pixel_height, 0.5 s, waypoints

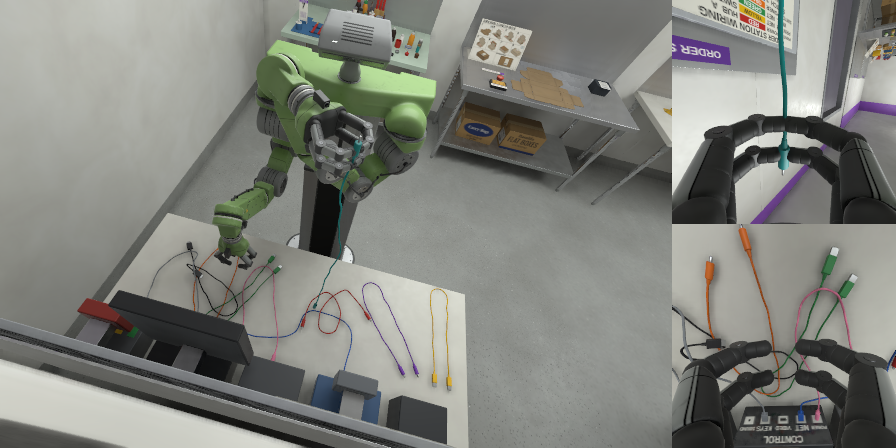R -212 994 513, -1 100 -5, 97 0 -23, 22, tips 18 -19 131, 18 19 131, -18 19 130, -18 -19 131. L 86 359 390, 60 8 -80, 80 0 60, 0, tips 19 5 129, 18 -4 130, -18 -10 129, -18 11 129. Base. Camera 1124, 11 81 58, 99 -14 0

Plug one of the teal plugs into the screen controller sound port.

R237261130500500500501i500500500m500500500r500501500 L369115858490500492501t500480483i500531469m500531473r500468473 B500499500
